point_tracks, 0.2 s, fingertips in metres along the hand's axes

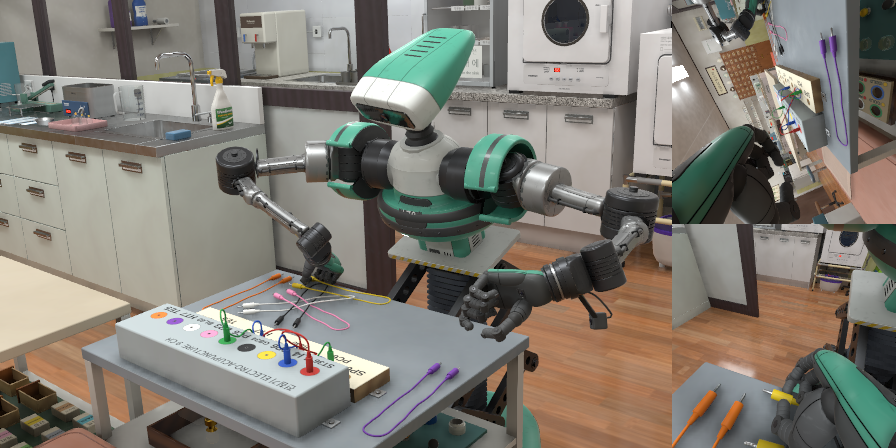R -62 143 1930, -36 73 58, 65 -25 72, 0, tips 18 36 105, 19 57 107, 6 43 67, -10 41 59, -21 40 54. L 209 168 1205, -72 59 -36, 56 20 -80, 11, tips 17 -28 106, 17 -66 107, 7 -44 74, -10 -41 66, -21 -39 60. Base. Camera 676, -5 -96 -28
0: (327.3, 246.3, 1.861)
1: (307.2, 282.5, 1.923)
2: (312.7, 280.0, 1.937)
3 thumb: (0.018, 0.036, 0.105)
4 index: (0.019, 0.057, 0.107)
5 middle: (0.006, 0.043, 0.067)
6 ring: (-0.010, 0.041, 0.059)
7 little: (-0.021, 0.040, 0.054)
10: (521.4, 284.3, 1.248)
11: (478.6, 335.7, 1.192)
12: (464.4, 329.3, 1.217)
13 thumb: (0.017, -0.028, 0.106)
14 index: (0.017, -0.066, 0.107)
15 middle: (0.007, -0.044, 0.074)
16 ring: (-0.010, -0.041, 0.066)
17 little: (-0.021, -0.039, 0.060)
base: (0.000, 0.000, 0.000)

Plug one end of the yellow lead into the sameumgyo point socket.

0: (326.9, 239.8, 1.856)
1: (306.8, 276.3, 1.918)
2: (312.3, 273.9, 1.932)
3 thumb: (0.019, 0.044, 0.101)
4 index: (0.020, 0.049, 0.103)
5 middle: (0.006, 0.043, 0.064)
6 ring: (-0.010, 0.042, 0.057)
7 little: (-0.021, 0.041, 0.052)
10: (521.4, 284.0, 1.248)
11: (478.6, 335.4, 1.192)
12: (464.3, 329.0, 1.217)
13 thumb: (0.017, -0.029, 0.106)
17 little: (-0.022, -0.039, 0.059)
